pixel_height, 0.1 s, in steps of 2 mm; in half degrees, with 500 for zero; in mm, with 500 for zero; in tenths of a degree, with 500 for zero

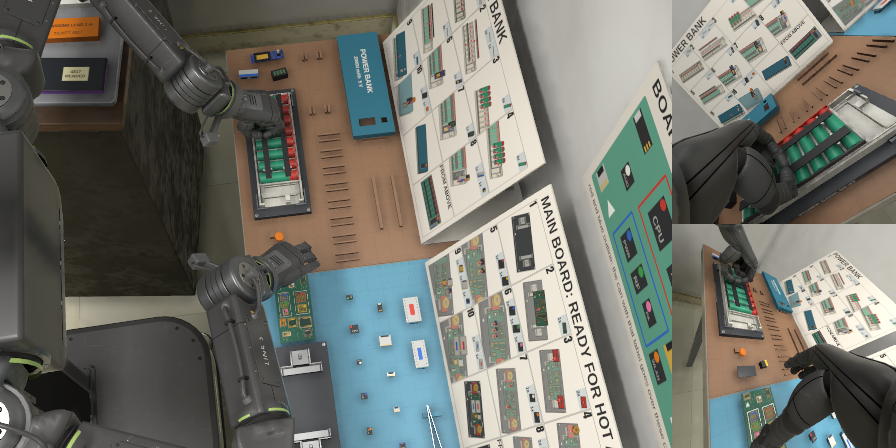R -74 1204 438, 0 100 0, 65 0 76, 81, tips 13 -10 103, 18 89 104, 3 90 105, -10 90 102, -24 88 86. L -112 1254 718, 0 100 0, -98 0 -22, 0, tips 14 -31 90, 16 -44 92, 5 -36 62, -8 -34 55, -18 -33 50. Base. Camera 2140, 1 92 40, 100 -1 0

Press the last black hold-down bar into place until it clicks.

R279274468t500500500i500500500m500500500r500500500l500500500 L263135443t500496500i500501500m500500500r500500500l501500499 B500500500
